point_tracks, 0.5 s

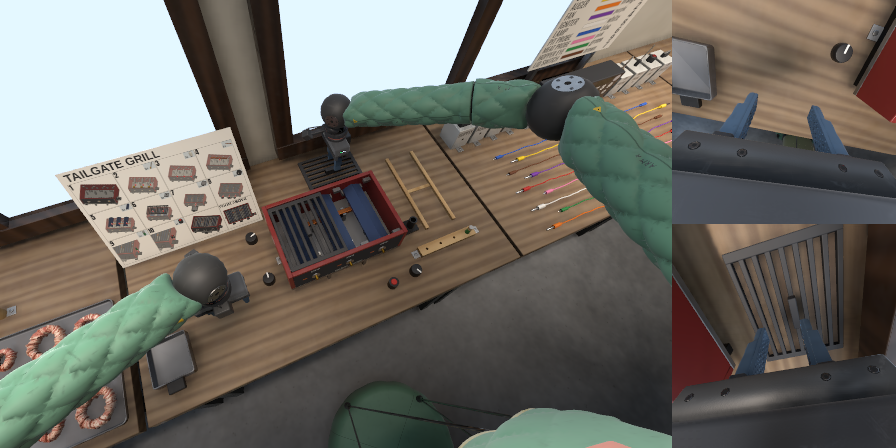R -6 -205 1036, -4 47 88, -39 -82 42, 40. L -246 186 738, -6 44 90, 91 -35 23, 64. Base. Camera 905, 4 -47 -88
0: (334.6, 133.8, 0.930)
1: (336.8, 167.2, 1.023)
2: (329.6, 153.5, 1.049)
10: (214.4, 290.2, 0.631)
11: (246.5, 295.9, 0.748)
12: (211.0, 310.7, 0.728)
base: (0.000, 0.000, 0.000)

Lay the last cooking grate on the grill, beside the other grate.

0: (329.0, 134.9, 0.939)
1: (331.6, 167.7, 1.033)
2: (324.7, 154.1, 1.058)
10: (166.2, 347.0, 0.623)
11: (206.5, 344.5, 0.739)
12: (169.7, 361.3, 0.720)
base: (0.000, 0.000, 0.001)
